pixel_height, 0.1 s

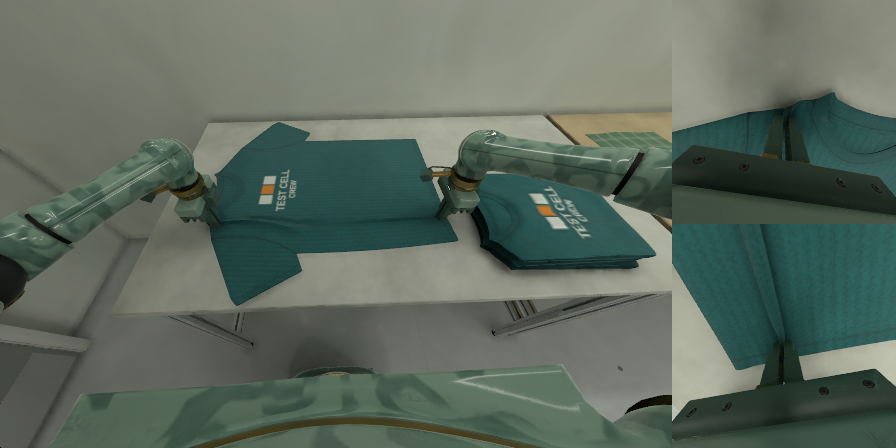R 293 490 381, 0 100 0, -5 0 100, 4. L -327 490 357, 0 100 1, -5 -1 100, 6. Base. Head -3 54. Camera 504, 0 81 58, 100 0 0

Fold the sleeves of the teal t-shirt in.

R442213019500500500496 L213219020500500500501 B500500500
